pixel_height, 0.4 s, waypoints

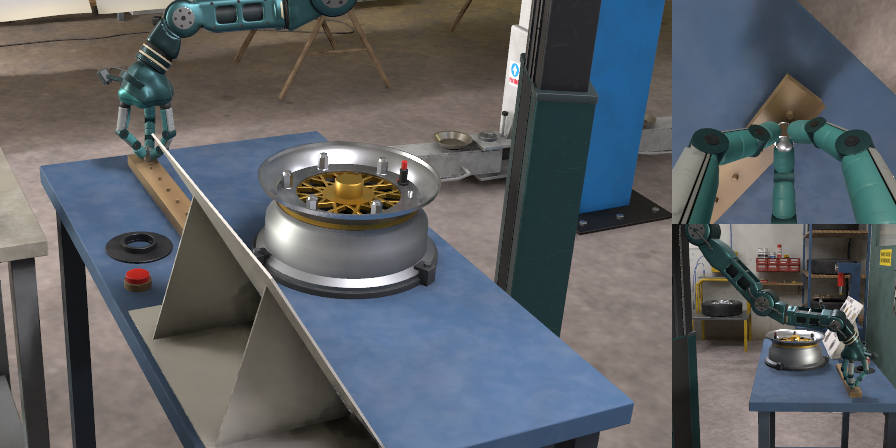R -301 771 1856, 0 100 0, 84 0 54, 8, tips 0 -12 151, 11 6 151, -11 7 151. Base. Camera 813, 2 44 90, 100 -4 0

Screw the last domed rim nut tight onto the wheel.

R156134082498485508522t500528480i465480467m535480468 B500500500
